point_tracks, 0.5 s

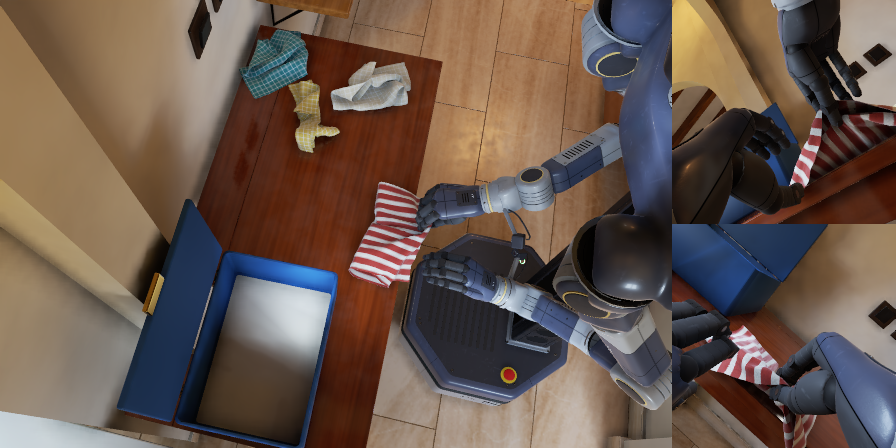R 191 0 1268, -49 34 80, -87 -14 -47, 0, tips 18 41 125, 22 53 126, 8 51 127, -13 47 122, -28 48 109. L 203 89 1260, -93 -9 36, 29 43 86, 44, tips 15 -18 124, 21 -76 125, 4 -77 125, -12 -77 121, -28 -80 110. Base. Camera 1233, 2 -37 -93
0: (461.1, 202.1, 1.172)
1: (427.8, 223.6, 1.272)
2: (420.3, 222.3, 1.263)
3: (0.018, 0.041, 0.125)
4: (0.022, 0.053, 0.126)
5: (0.008, 0.051, 0.127)
6: (-0.013, 0.047, 0.122)
7: (-0.028, 0.048, 0.109)
10: (487.8, 271.6, 1.217)
11: (432.5, 270.3, 1.288)
12: (427.8, 259.3, 1.233)
13: (0.015, -0.018, 0.124)
14: (0.021, -0.076, 0.125)
15: (0.004, -0.077, 0.125)
16: (-0.012, -0.077, 0.121)
17: (-0.028, -0.080, 0.110)
base: (0.000, 0.000, 0.000)

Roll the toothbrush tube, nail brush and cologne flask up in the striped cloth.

0: (463.0, 201.0, 1.165)
1: (429.5, 222.8, 1.266)
2: (421.8, 221.4, 1.257)
3: (0.019, 0.075, 0.108)
4: (0.020, 0.034, 0.117)
5: (0.005, 0.038, 0.120)
6: (-0.013, 0.048, 0.122)
7: (-0.028, 0.049, 0.109)
10: (483.4, 267.6, 1.224)
11: (427.7, 265.8, 1.291)
12: (424.1, 254.6, 1.235)
13: (0.015, -0.017, 0.125)
17: (-0.028, -0.079, 0.110)
